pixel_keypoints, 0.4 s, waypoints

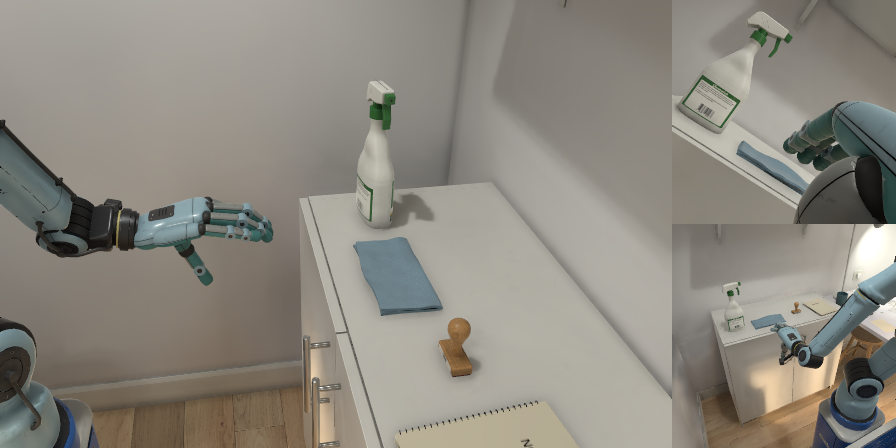R -170 46 1059, 65 57 50, 74 -63 -23, 114, tips 18 -13 147, 25 125 148, 4 124 149, -15 125 144, -33 123 122. Camera 992, 1 -85 -53

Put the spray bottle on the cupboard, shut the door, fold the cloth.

done
